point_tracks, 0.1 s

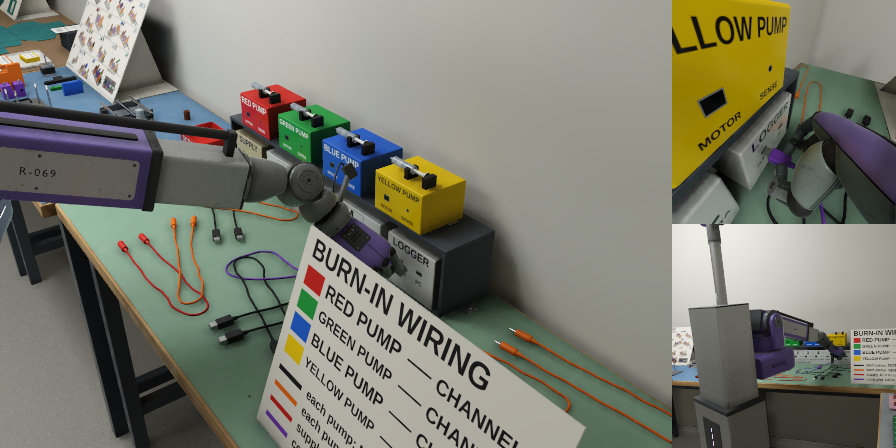R 90 82 1191, 33 54 77, 67 44 -60, 0, tips 19 34 105, 19 60 104, 7 32 69, -8 29 63, -17 31 55. Base. Camera 1530, -1 -86 -51
0: (365.8, 233.2, 1.098)
1: (381.8, 266.3, 1.197)
2: (389.9, 271.7, 1.185)
3: (0.019, 0.034, 0.105)
4: (0.019, 0.060, 0.104)
5: (0.007, 0.032, 0.069)
6: (-0.008, 0.029, 0.063)
7: (-0.017, 0.031, 0.055)
base: (0.000, 0.000, 0.000)

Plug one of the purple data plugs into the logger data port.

0: (367.3, 233.8, 1.097)
1: (383.2, 265.5, 1.197)
2: (391.6, 270.6, 1.185)
3: (0.020, 0.045, 0.098)
4: (0.021, 0.047, 0.097)
6: (-0.008, 0.029, 0.062)
7: (-0.016, 0.031, 0.056)
